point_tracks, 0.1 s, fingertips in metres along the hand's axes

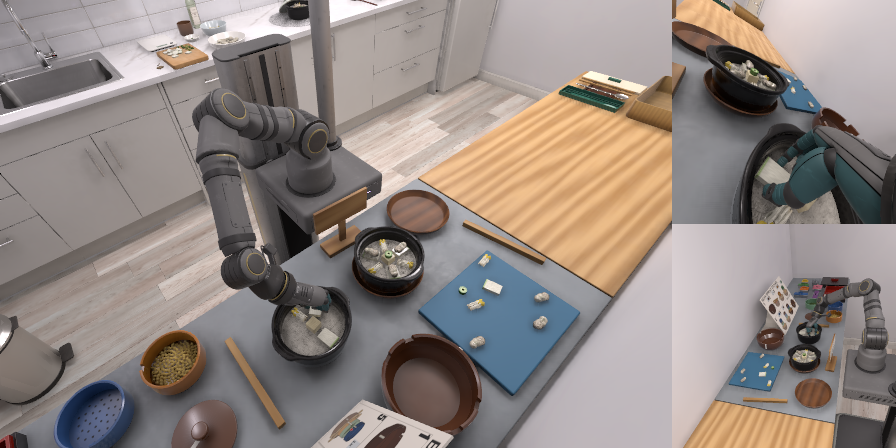R -43 182 754, 7 55 83, 98 10 -15, 16, tips 12 18 105, 13 57 106, 6 36 60. Base. Camera 727, -5 -69 -72
0: (308.2, 283.7, 0.654)
1: (307.6, 304.5, 0.757)
2: (323.5, 306.6, 0.752)
3 thumb: (0.012, 0.018, 0.105)
4 index: (0.013, 0.057, 0.106)
5 middle: (0.006, 0.036, 0.060)
base: (0.000, 0.000, 0.000)

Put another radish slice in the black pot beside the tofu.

0: (308.4, 276.5, 0.638)
1: (307.0, 298.6, 0.741)
2: (324.8, 300.9, 0.735)
3 thumb: (0.012, 0.015, 0.105)
4 index: (0.013, 0.059, 0.106)
